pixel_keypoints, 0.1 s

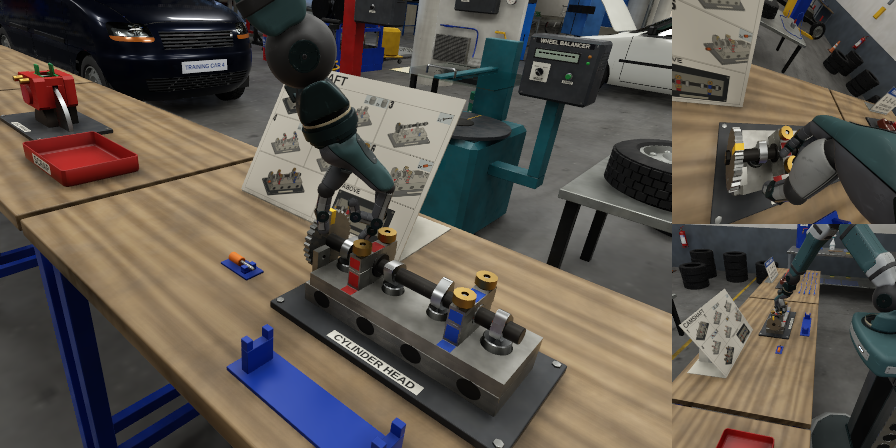R 13 7 640, -28 84 46, 96 21 19, 26, tips 15 18 124, 16 74 125, 6 44 74. Base. Camera 1279, 7 -89 -45

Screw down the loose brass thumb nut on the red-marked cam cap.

R535382510497506497527512500t500503500i500497500m500500500 B500500500
